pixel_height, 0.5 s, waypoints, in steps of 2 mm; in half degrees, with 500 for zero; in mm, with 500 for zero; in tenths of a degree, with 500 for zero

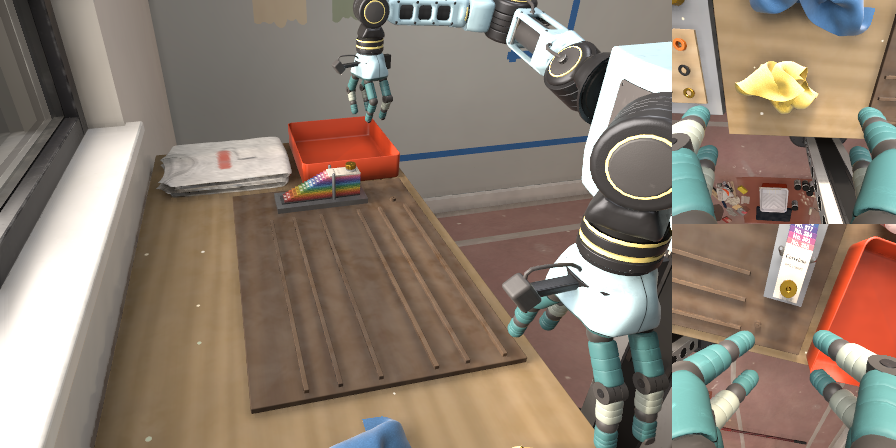R 71 400 1118, 0 100 0, -48 0 88, 45, tips 19 -30 131, 19 31 131, -19 30 131, -19 -30 131. L 216 362 313, 0 100 0, -25 0 97, 112, tips 19 66 131, 19 -66 131, -19 -66 131, -19 66 131. Base. Camera 1434, -1 54 84, 100 1 0

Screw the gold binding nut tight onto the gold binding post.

done
